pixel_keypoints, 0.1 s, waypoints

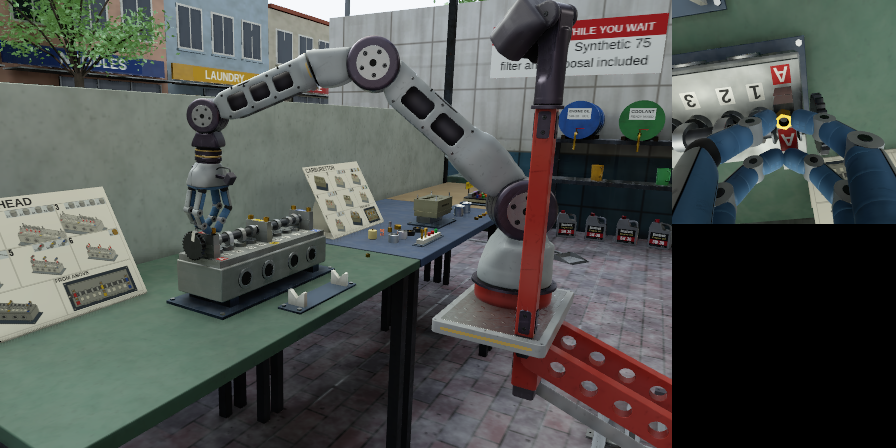R -298 4 1164, -7 97 24, -62 15 -77, 10, tips 19 -12 146, 18 13 146, -18 6 144, -18 -7 144. Base. Camera 441, 2 -98 -20

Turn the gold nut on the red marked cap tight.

R375425503381501497373500513t500506497i500492497m500497499r500503499 B500500500
